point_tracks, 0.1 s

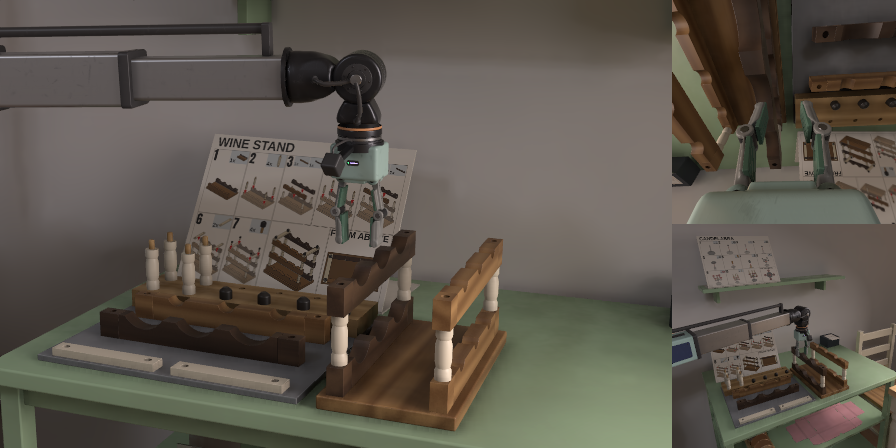R 33 15 1414, 0 97 25, -93 -10 37, 40. Camera 1336, 1 -97 -23
0: (358.5, 151.7, 1.383)
1: (377.4, 235.2, 1.403)
2: (339.0, 231.1, 1.425)

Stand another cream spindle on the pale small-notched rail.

0: (321.3, 147.4, 1.416)
1: (340.9, 228.7, 1.438)
2: (304.9, 224.3, 1.462)
